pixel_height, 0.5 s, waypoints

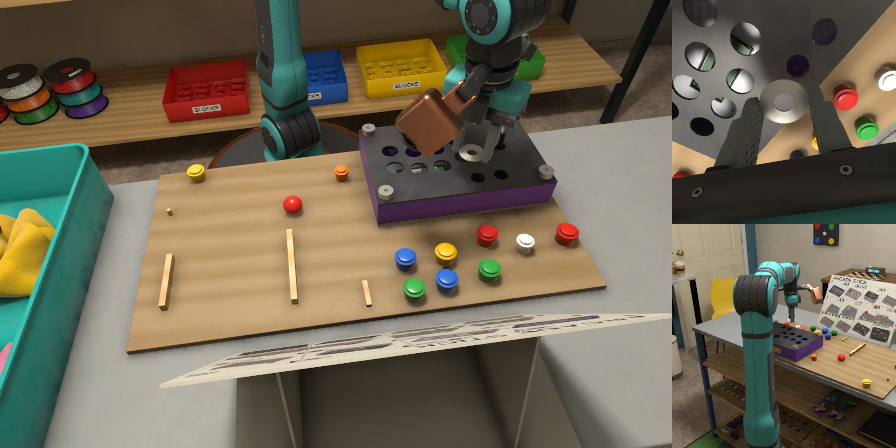R 190 476 564, -1 100 -1, 82 0 -57, 38. Camera 610, -4 75 66, 100 6 0

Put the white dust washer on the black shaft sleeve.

R504118132501421500488
